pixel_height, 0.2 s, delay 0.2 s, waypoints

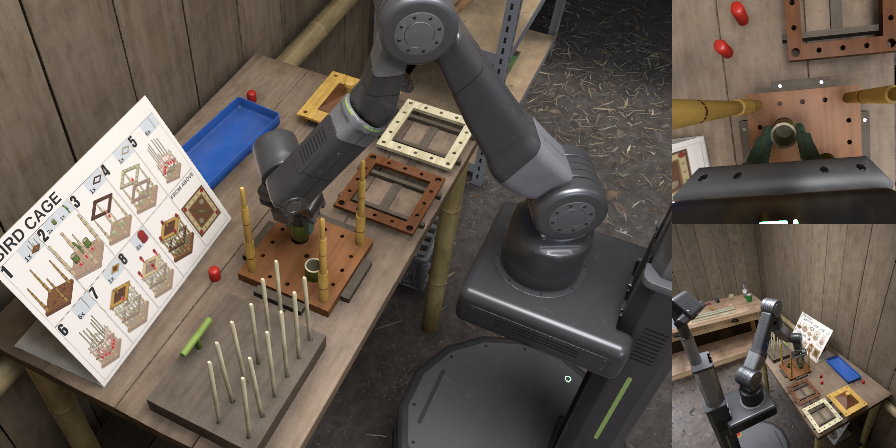R -65 1057 944, 11 97 22, 89 0 -46, 33. Base. Camera 1081, 0 75 67, 100 0 0

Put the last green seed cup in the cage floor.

R298229009500500500490 B500500500
